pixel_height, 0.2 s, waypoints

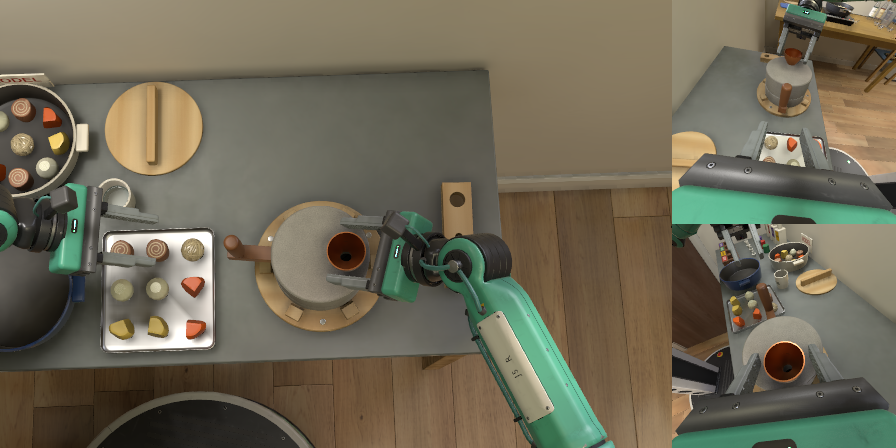R 14 1211 229, -76 62 19, 24 0 97, 70. L -252 1184 239, 82 57 -2, -2 0 -100, 48. Base. Camera 1348, 0 98 22, 100 0 0

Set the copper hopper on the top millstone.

R374252176500502500500 L146239164500501501500 B500500500
